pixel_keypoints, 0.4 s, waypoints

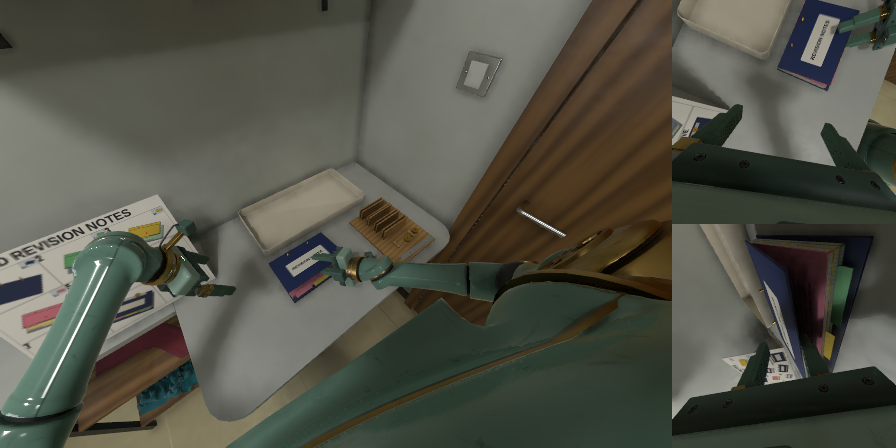R -53 124 704, -83 -1 56, 29 85 43, 42. L -292 123 543, 27 32 91, 75 52 -41, 110. Base. Head -31 50. Camera 681, 0 -64 -77

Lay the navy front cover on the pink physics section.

R516554470483553503490574475 L333563500 B500500500
